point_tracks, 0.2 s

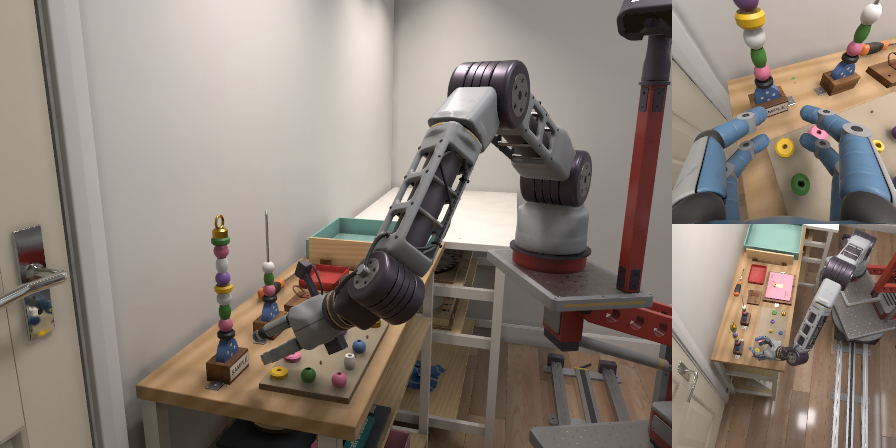R -95 188 864, -65 41 64, 63 -18 75, 36, tips 18 -26 146, 18 26 147, -18 27 147, -18 -26 147. Base. Camera 1243, -1 -97 -24
0: (322.9, 316.7, 0.787)
1: (263.5, 345.0, 0.843)
2: (288.2, 333.0, 0.885)
3: (0.018, -0.026, 0.146)
4: (0.018, 0.026, 0.147)
5: (-0.018, 0.027, 0.147)
6: (-0.018, -0.026, 0.147)
base: (0.000, 0.000, 0.000)

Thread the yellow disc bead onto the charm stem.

0: (322.2, 327.6, 0.793)
1: (263.1, 355.0, 0.848)
2: (287.6, 342.6, 0.891)
3: (0.018, -0.026, 0.147)
5: (-0.018, 0.026, 0.147)
